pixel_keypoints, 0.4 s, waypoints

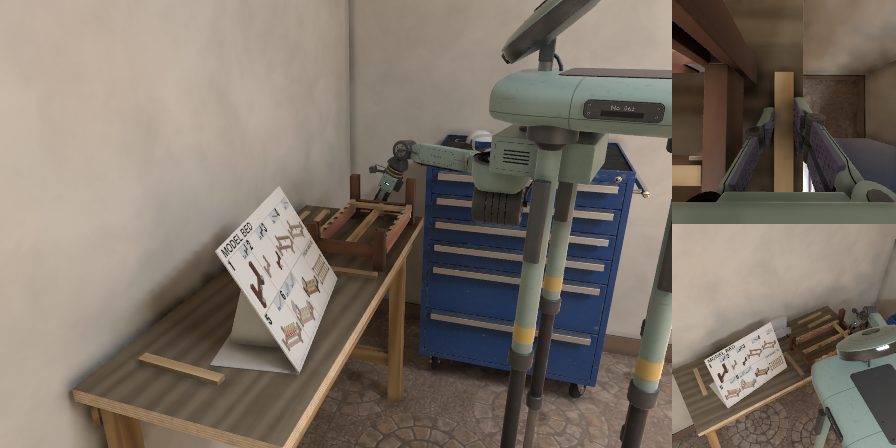R 145 -59 1908, -39 80 47, 35 -34 87, 23. Base. Camera 660, -2 -93 -36

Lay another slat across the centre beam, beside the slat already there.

R555370486541414492542413482
